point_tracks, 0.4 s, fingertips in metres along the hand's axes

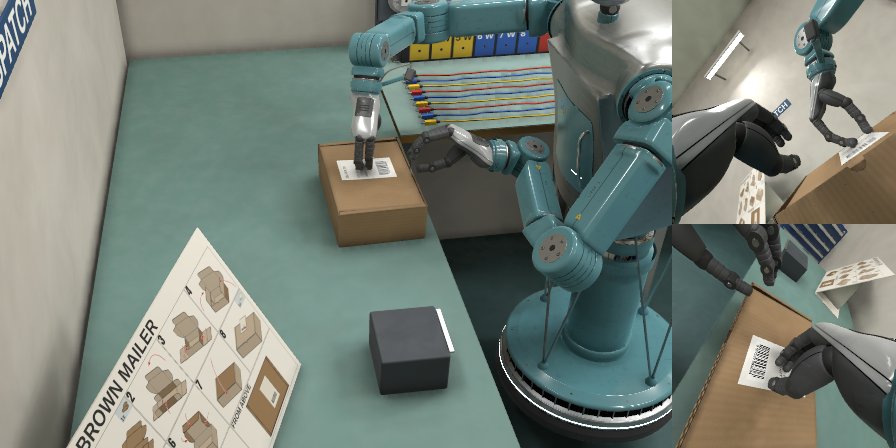R 67 -135 1698, 4 72 69, -22 68 -70, 20, tips 15 29 125, 21 63 125, 4 64 125. L 164 -127 1609, -89 43 14, 42 69 59, 25, tips 15 -27 124, 21 -67 125, 4 -67 126. Base. Camera 1753, -1 -81 -59
0: (366.4, 110.6, 1.616)
1: (368.9, 152.0, 1.712)
2: (365.3, 163.9, 1.684)
3 thumb: (0.015, 0.029, 0.125)
4 index: (0.021, 0.063, 0.125)
5 middle: (0.004, 0.064, 0.125)
10: (473.9, 131.3, 1.592)
11: (422.3, 166.8, 1.622)
12: (413.9, 149.9, 1.595)
13 thumb: (0.015, -0.027, 0.124)
14 index: (0.021, -0.067, 0.125)
15 middle: (0.004, -0.067, 0.126)
base: (0.000, 0.000, 0.000)

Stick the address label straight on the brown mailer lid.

0: (376.9, 102.4, 1.610)
1: (379.0, 143.6, 1.708)
2: (375.4, 156.2, 1.678)
3 thumb: (0.015, 0.029, 0.124)
4 index: (0.021, 0.066, 0.126)
5 middle: (0.004, 0.065, 0.126)
10: (473.7, 131.4, 1.592)
11: (422.1, 166.9, 1.622)
12: (413.7, 150.1, 1.595)
